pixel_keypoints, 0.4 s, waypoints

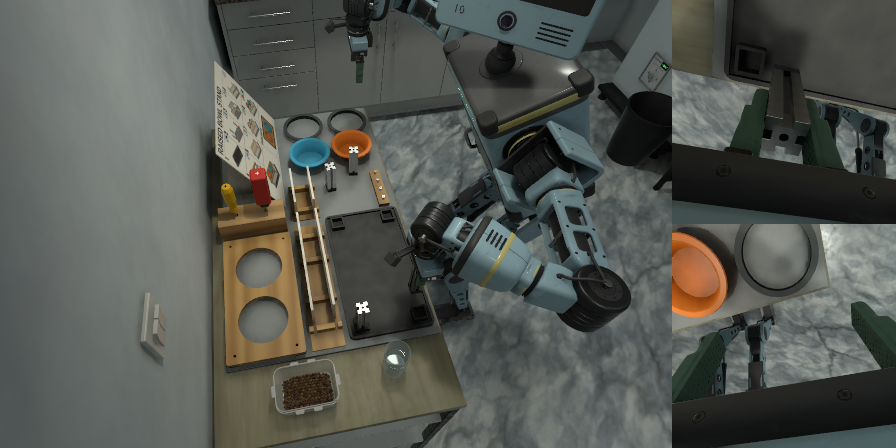R 66 -505 1359, 1 59 81, -11 -80 59, 110. L 197 122 1005, 2 58 81, -18 -80 58, 28. Base. Camera 1858, -2 -59 -81

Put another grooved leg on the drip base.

R520213500 L595570502586602493588613509
